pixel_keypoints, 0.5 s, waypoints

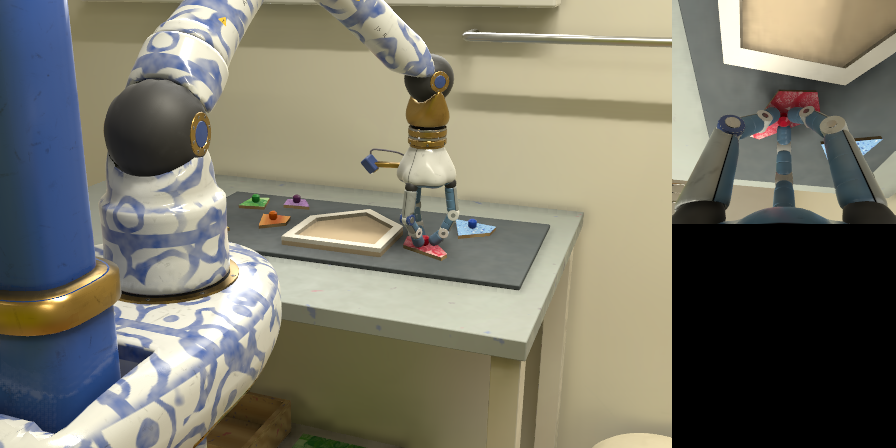R 142 19 1317, 1 95 32, 67 -24 70, 12, tips 0 -14 147, 12 7 147, -13 7 147. Base. Camera 1240, -1 -95 -31

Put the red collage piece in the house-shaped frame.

R580379505574489508582485501t500511494i486492491m515491491 B500500500
